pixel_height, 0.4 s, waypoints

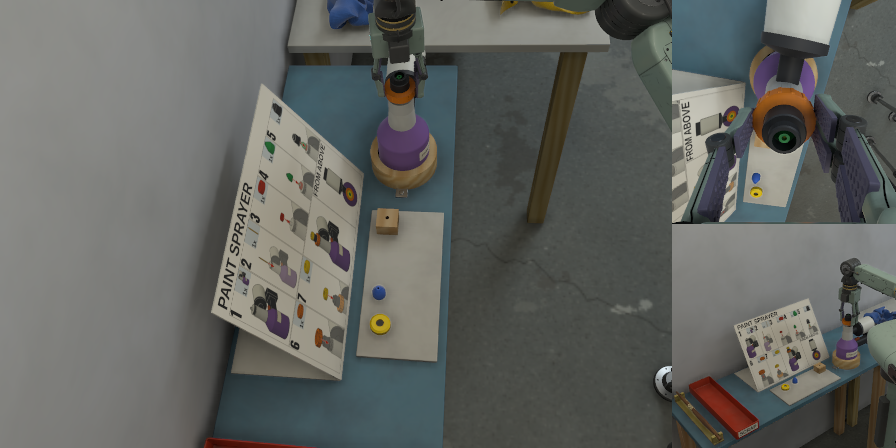R -1 909 830, 0 100 0, 100 0 6, 53. Base. Camera 1143, -11 85 52, 99 12 0

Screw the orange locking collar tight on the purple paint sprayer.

R399085229500604500491 B500500500
